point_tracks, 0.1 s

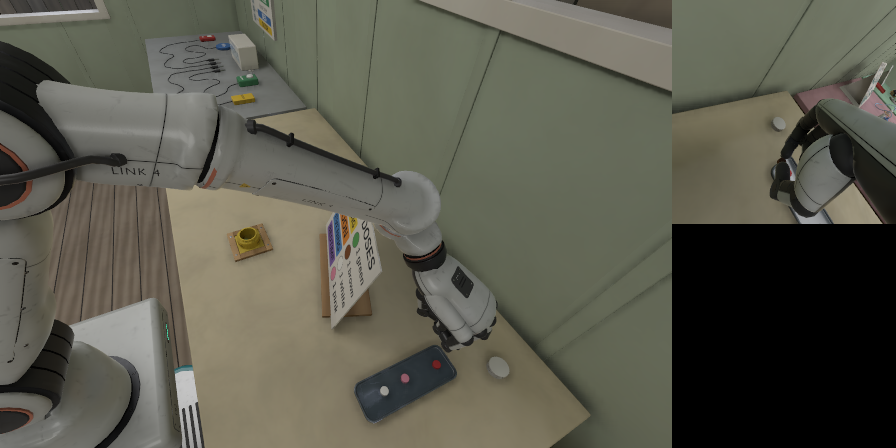R 208 198 592, -4 69 72, 82 44 -37, 0, tips 25 51 154, 26 81 157, 9 64 90, -15 60 81, -31 59 73. Base. Camera 625, 4 -69 -72
0: (464.2, 292.9, 0.505)
1: (437.7, 322.5, 0.595)
2: (447.6, 328.3, 0.588)
3: (0.025, 0.051, 0.154)
4: (0.026, 0.081, 0.157)
5: (0.009, 0.064, 0.090)
6: (-0.015, 0.060, 0.081)
7: (-0.031, 0.059, 0.073)
base: (0.000, 0.000, 0.000)

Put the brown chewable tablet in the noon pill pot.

0: (471.9, 269.8, 0.534)
1: (446.2, 301.3, 0.625)
2: (455.6, 306.6, 0.617)
3: (0.025, 0.057, 0.152)
4: (0.027, 0.075, 0.154)
5: (0.009, 0.064, 0.089)
6: (-0.015, 0.061, 0.079)
7: (-0.031, 0.059, 0.072)
